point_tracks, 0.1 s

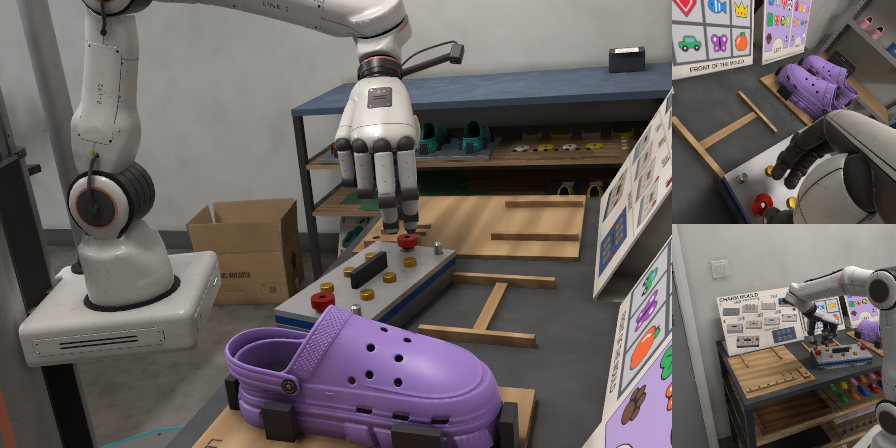R 94 -15 1035, 11 94 32, -14 33 -93, 34, tips 21 39 176, 34 94 178, 9 95 178, -14 57 93, -30 55 84. Base. Camera 1224, -11 -94 -31
0: (394.0, 129.9, 0.997)
1: (402.1, 206.9, 1.060)
2: (400.0, 218.8, 1.010)
3: (0.021, 0.039, 0.176)
4: (0.034, 0.094, 0.178)
5: (0.009, 0.095, 0.178)
6: (-0.014, 0.057, 0.093)
7: (-0.030, 0.055, 0.084)
base: (0.000, 0.000, 0.000)

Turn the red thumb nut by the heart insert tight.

0: (396.4, 133.2, 1.007)
1: (404.0, 209.3, 1.070)
2: (404.7, 221.0, 1.019)
4: (0.034, 0.095, 0.178)
